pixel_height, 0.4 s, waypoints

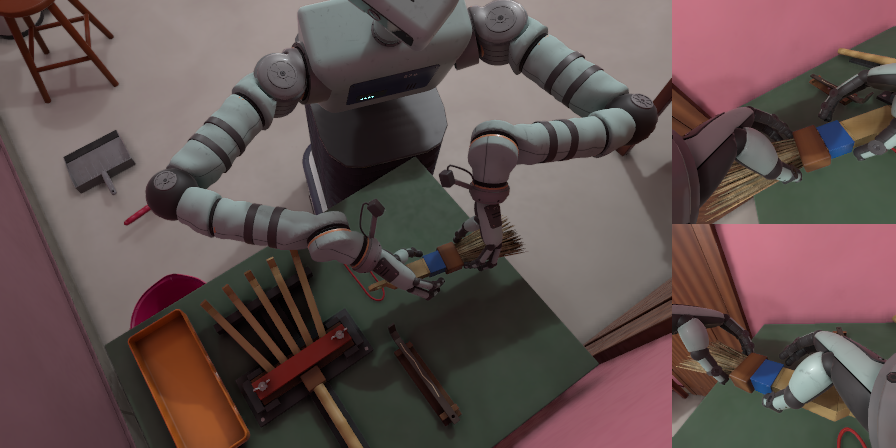R 122 868 327, 70 61 36, 45 2 -90, 51, tips 9 8 104, 18 71 105, 4 71 105. L 190 867 355, -40 90 -15, -51 -8 86, 40, tips 4 -12 106, 23 -61 105, 3 -68 106. Base. Camera 947, -5 90 43, 100 5 0

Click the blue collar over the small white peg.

R421262122500500500499t500500500i499499500m500500500 L464251080500500500485t504471495i498512497m500515496 B500500500
